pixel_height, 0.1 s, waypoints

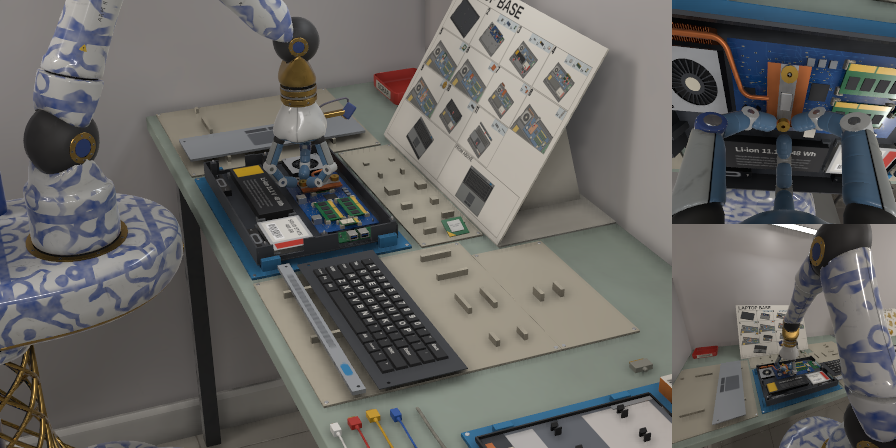R -82 811 1707, 0 100 0, -8 0 -100, 20, tips 0 -18 132, 15 9 133, -16 9 133. Base. Camera 832, -1 46 89, 100 3 0

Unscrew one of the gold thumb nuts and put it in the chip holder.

R302183021499533500501t500500500i501500500m500500500 B500500500
